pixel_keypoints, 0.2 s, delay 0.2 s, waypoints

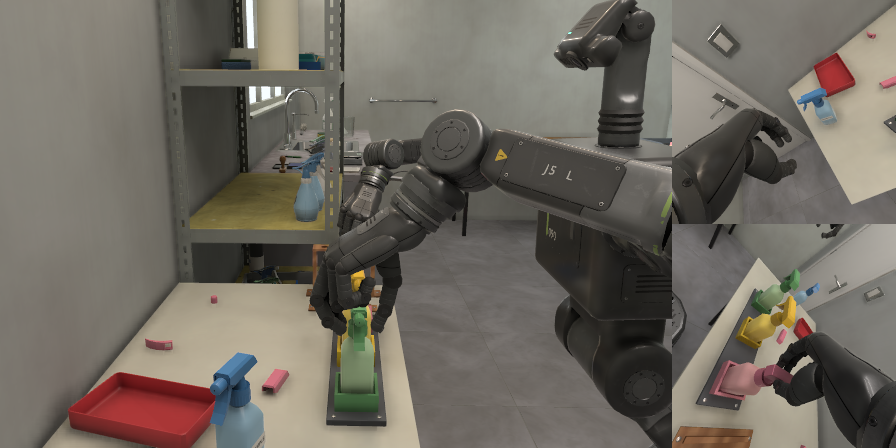R 45 53 1217, -26 92 30, -25 24 -94, 14, tips 15 33 123, 23 60 124, 6 62 124, -10 40 59, -21 39 54. L 26 110 637, 0 97 26, 100 1 -2, 27, tips 15 -26 125, 24 -68 126, 6 -68 125, -10 -41 66, -21 -39 59. Base. Camera 564, 0 -97 -26

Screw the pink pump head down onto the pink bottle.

R530462486523534492516536508t502514495i499494498m500492497r500500499l500501498 L523491500541643500501642500t500501500i500499499m499500499r500500500l500500500 B501501500
